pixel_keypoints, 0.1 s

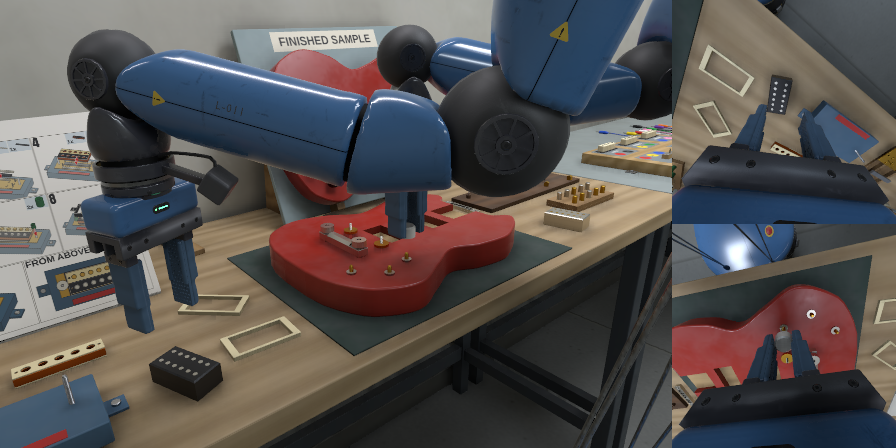R 99 1 670, 5 94 35, -81 24 -54, 24. L -177 82 486, 5 94 35, -50 32 -80, 48. Base. Camera 340, -5 -94 -35

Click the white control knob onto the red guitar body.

R569382505578503501559513508 B500500500
